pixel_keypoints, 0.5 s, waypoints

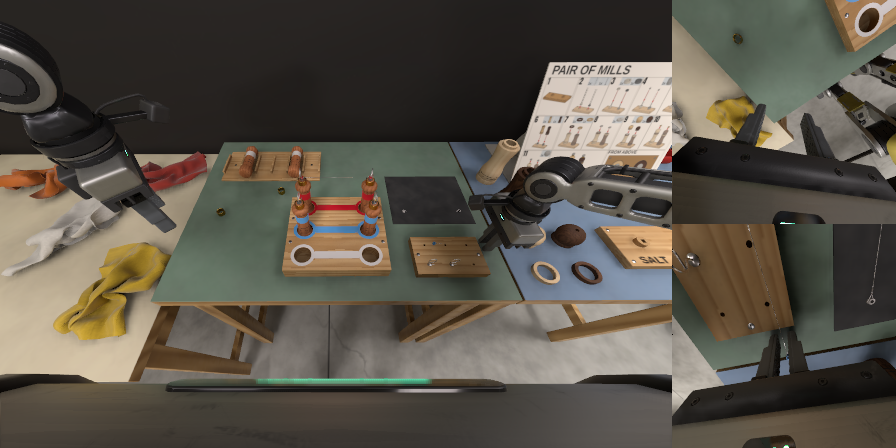R 364 46 541, 3 57 82, -1 -82 57, 12. L -289 -19 368, 0 57 82, 64 63 -43, 50. Base. Head 0 55. Camera 487, 0 -57 -82

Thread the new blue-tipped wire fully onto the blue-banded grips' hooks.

R679483503650534509647523496 L260391500 B500500500
